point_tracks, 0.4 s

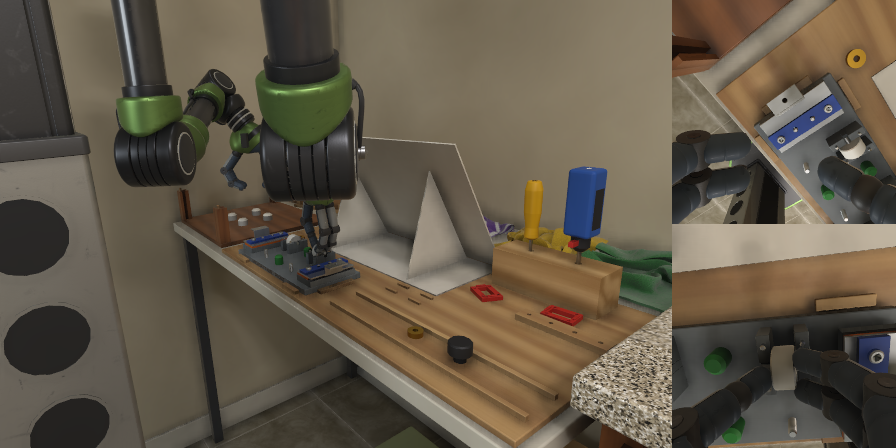R -36 41 949, 4 96 29, 57 21 -79, 13, tips 0 -16 145, 12 14 147, -12 14 146. L -193 -82 1068, 5 96 27, 99 -1 -12, 40, tips 0 29 129, 12 -28 131, -12 -28 131. Base. Camera 366, -5 -96 -28
0: (314.6, 186.3, 0.915)
1: (313.7, 240.6, 0.963)
2: (322.2, 244.5, 0.936)
3: (0.000, -0.016, 0.145)
4: (0.012, 0.014, 0.147)
5: (-0.012, 0.014, 0.146)
10: (248.2, 136.5, 1.035)
11: (265.5, 187.8, 1.065)
12: (240.8, 188.4, 1.072)
13: (0.000, 0.029, 0.129)
14: (0.012, -0.028, 0.131)
15: (-0.012, -0.028, 0.131)
base: (0.000, 0.000, 0.000)

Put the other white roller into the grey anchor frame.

0: (314.9, 186.7, 0.914)
1: (313.1, 240.6, 0.965)
2: (323.4, 245.3, 0.933)
3: (0.000, -0.021, 0.146)
4: (0.012, 0.018, 0.147)
5: (-0.012, 0.018, 0.146)
10: (248.1, 136.5, 1.035)
11: (265.5, 187.8, 1.065)
12: (240.9, 188.4, 1.072)
15: (-0.012, -0.027, 0.131)
